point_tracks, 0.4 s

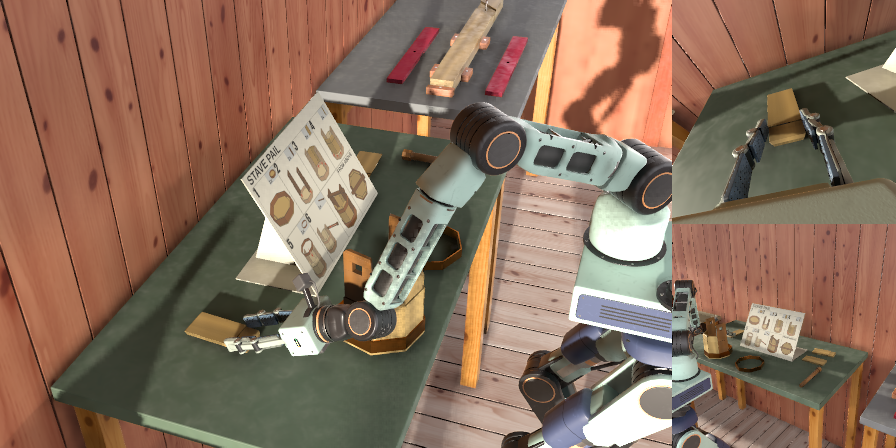R -168 201 1495, -81 15 57, 43 -52 74, 57. Base. Camera 1856, -3 -82 -57
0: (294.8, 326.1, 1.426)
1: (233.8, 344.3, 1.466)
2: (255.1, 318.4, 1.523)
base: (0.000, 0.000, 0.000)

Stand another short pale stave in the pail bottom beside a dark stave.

0: (293.0, 321.9, 1.417)
1: (233.1, 338.3, 1.461)
2: (252.0, 316.2, 1.511)
